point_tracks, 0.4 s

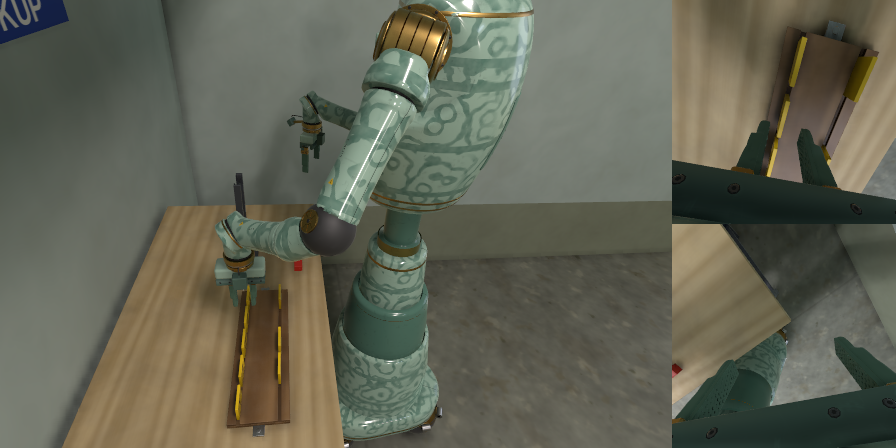R -90 -225 1402, -5 82 58, 28 -54 79, 110. L -227 189 958, -5 82 57, 99 -3 13, 33. Base. Camera 1574, 5 -82 -58
0: (310.7, 129.4, 1.333)
1: (304.0, 168.7, 1.350)
2: (315.9, 153.9, 1.453)
10: (239.0, 262.1, 0.890)
11: (254.4, 298.4, 0.962)
12: (232.7, 299.6, 0.955)
base: (0.000, 0.000, 0.000)

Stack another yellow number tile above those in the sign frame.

10: (241.0, 278.2, 0.915)
11: (255.6, 312.4, 0.987)
12: (234.5, 313.6, 0.980)
